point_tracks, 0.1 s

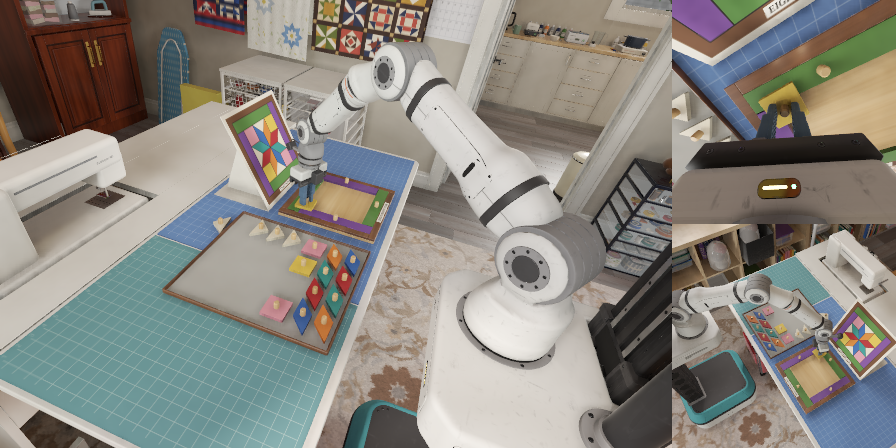R -92 -77 1124, -12 79 60, 65 -39 65, 20. Base. Camera 662, 12 -80 -59
0: (308.5, 163.8, 1.052)
1: (300.8, 200.5, 1.111)
2: (309.9, 196.0, 1.137)
base: (0.000, 0.000, 0.000)

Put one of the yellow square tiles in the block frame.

0: (308.3, 164.4, 1.054)
1: (300.7, 201.1, 1.113)
2: (309.8, 196.6, 1.139)
